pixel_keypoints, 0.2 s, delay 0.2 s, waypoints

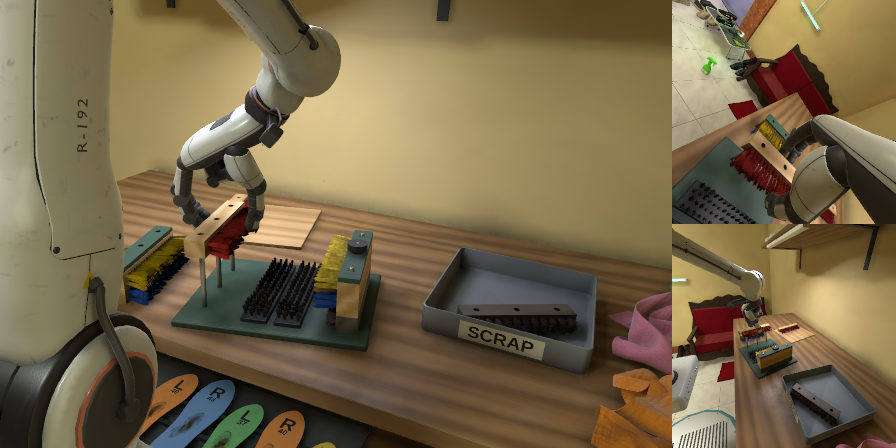R -176 -8 855, 2 80 60, -99 -9 14, 61, tips 22 25 177, 34 107 178, 9 107 178, -14 60 80, -31 59 72. Base. Camera 461, 4 -93 -38

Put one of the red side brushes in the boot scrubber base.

R378398502409499504369493501t501520497i499491499m500490498r500500500l501500500 B500500500
